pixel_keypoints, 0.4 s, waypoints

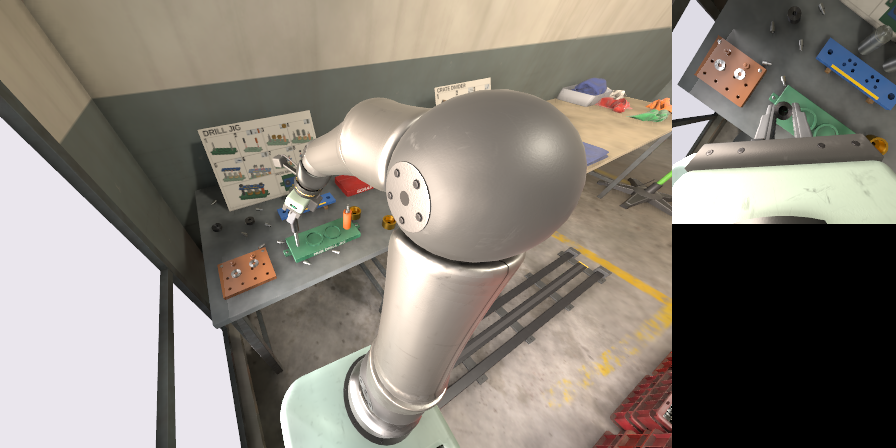R -119 -23 637, -39 51 76, 38 -67 64, 22. Base. Head -22 46. Camera 599, 0 -69 -72

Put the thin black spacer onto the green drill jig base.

R472469558457509556462498543 B500500500 E500500
